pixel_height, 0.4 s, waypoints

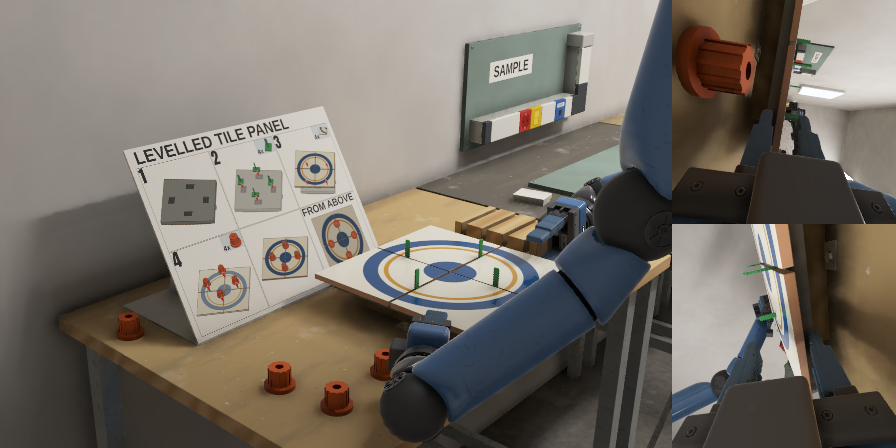R 331 512 1257, -66 18 -73, 13 98 13, 52. L 134 522 1007, 22 8 97, 6 -100 6, 26. Base. Camera 579, 0 34 94, 100 0 0

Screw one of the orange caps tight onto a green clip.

R542249069500500500500 L430329058476510480505 B500500500
